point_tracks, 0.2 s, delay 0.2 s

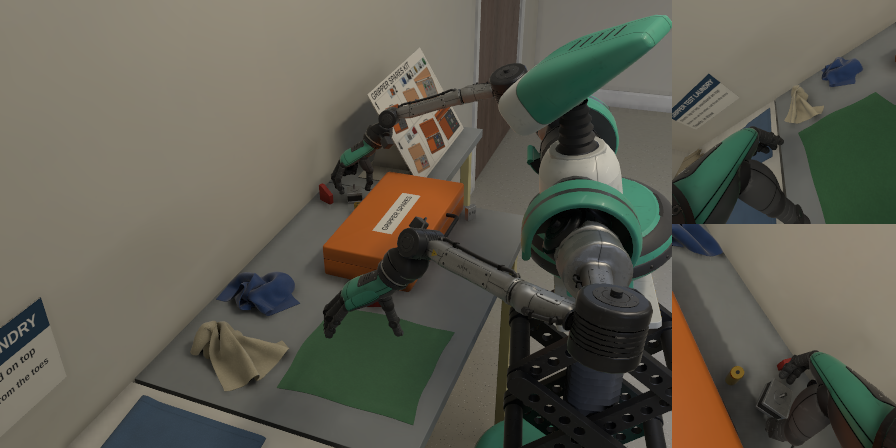R 51 -101 2110, 6 86 51, -100 7 -1, 56, tips 15 11 124, 24 82 125, 6 82 125, -10 41 66, -21 39 59. L 52 184 1357, 6 86 51, 97 7 -23, 96, tips 15 12 123, 21 -106 124, 4 -106 125, -13 -107 122, -28 -104 102. Base. Camera 1838, -6 -86 -51
0: (351.5, 147.2, 2.049)
1: (367.2, 185.6, 2.110)
2: (339.8, 187.5, 2.109)
3: (0.015, 0.011, 0.124)
4: (0.024, 0.082, 0.125)
5: (0.006, 0.082, 0.125)
6: (-0.010, 0.041, 0.066)
7: (-0.021, 0.039, 0.059)
10: (361.3, 270.9, 1.295)
11: (396.5, 329.3, 1.344)
12: (332.8, 323.1, 1.370)
13: (0.015, 0.012, 0.123)
14: (0.021, -0.106, 0.124)
15: (0.004, -0.106, 0.125)
16: (-0.013, -0.107, 0.122)
17: (-0.028, -0.104, 0.102)
base: (0.000, 0.000, 0.000)

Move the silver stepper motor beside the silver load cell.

0: (351.7, 149.7, 2.052)
1: (367.3, 187.9, 2.114)
2: (339.8, 189.8, 2.113)
4: (0.024, 0.083, 0.125)
5: (0.006, 0.083, 0.125)
7: (-0.020, 0.039, 0.058)
10: (361.3, 270.9, 1.295)
11: (396.5, 329.3, 1.343)
12: (332.8, 323.1, 1.370)
